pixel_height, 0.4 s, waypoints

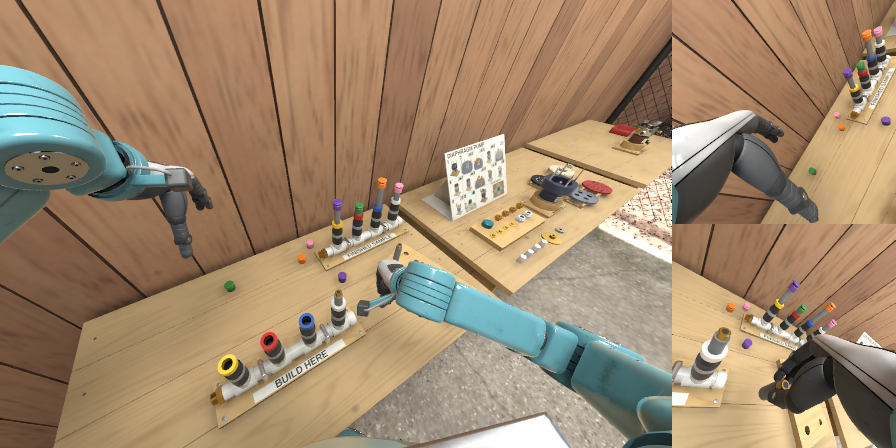R 113 481 275, 1 100 1, 0 -1 100, 14, tips 15 31 125, 21 59 125, 4 60 126. L -239 262 281, 0 100 0, 17 0 -98, 96, tips 15 12 123, 21 -106 124, 4 -106 125. Base. Camera 701, 0 68 73, 100 0 0

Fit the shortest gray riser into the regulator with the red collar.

R341299250499458500488t500509497i499496499m500494498 L196223439500500500500 B500500500
